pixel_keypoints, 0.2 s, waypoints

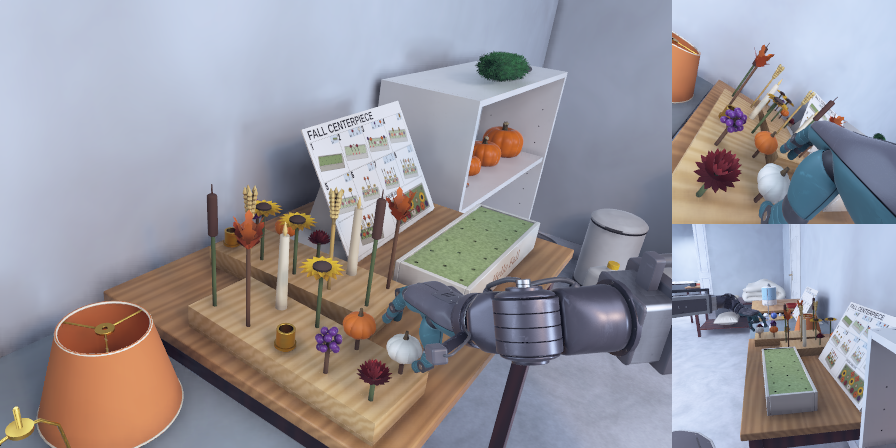R 99 163 791, -25 68 69, -37 -73 58, 67, tips 15 7 122, 23 89 123, 6 88 123, -9 31 79, -19 32 71. Base. Camera 579, 9 -90 -42

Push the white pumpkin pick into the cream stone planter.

R599604507580714509555643503t500503500i500495500m500495500r500500500l500500500
